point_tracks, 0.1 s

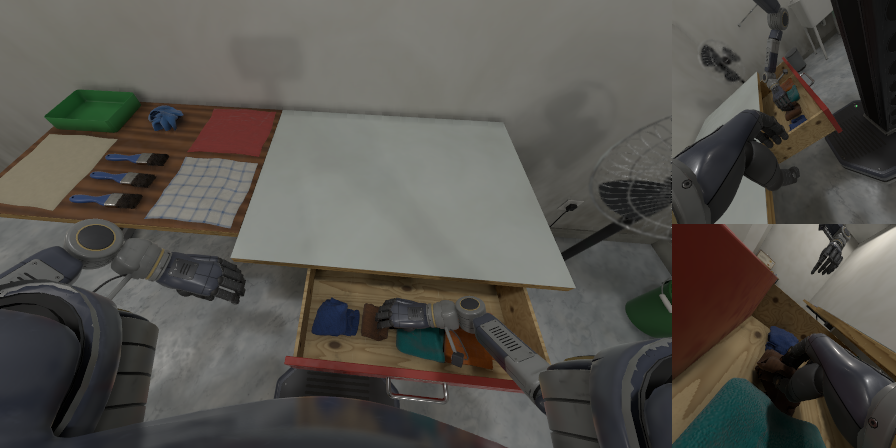R 141 295 731, -45 46 77, -89 -31 -33, 3, tips 19 40 123, 22 59 126, 4 58 126, -12 52 122, -27 54 109. L -246 158 541, 14 55 82, -99 1 16, 46, tips 15 -16 124, 21 -77 125, 4 -77 125, -13 -78 122, -27 -79 110. Base. Head 5 57. Camera 1432, 0 -54 -84
0: (411.0, 316.8, 0.638)
1: (386.4, 324.3, 0.735)
2: (379.8, 322.9, 0.727)
3: (0.019, 0.040, 0.123)
4: (0.022, 0.059, 0.126)
5: (0.004, 0.058, 0.126)
6: (-0.012, 0.052, 0.122)
7: (-0.027, 0.054, 0.109)
10: (186.6, 275.2, 0.442)
11: (207.7, 295.4, 0.546)
12: (235.5, 296.7, 0.536)
13: (0.015, -0.016, 0.124)
14: (0.021, -0.077, 0.125)
15: (0.004, -0.077, 0.125)
16: (-0.013, -0.078, 0.122)
17: (-0.027, -0.079, 0.110)
base: (0.000, 0.000, 0.000)
head: (0.086, 0.994)

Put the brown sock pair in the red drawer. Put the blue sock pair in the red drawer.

0: (412.0, 317.2, 0.641)
1: (387.1, 324.6, 0.737)
2: (381.4, 323.4, 0.730)
3: (0.018, 0.061, 0.114)
4: (0.020, 0.045, 0.120)
5: (0.005, 0.051, 0.122)
6: (-0.013, 0.053, 0.122)
10: (186.7, 275.1, 0.442)
11: (207.7, 295.4, 0.546)
12: (235.5, 296.7, 0.536)
17: (-0.027, -0.079, 0.109)
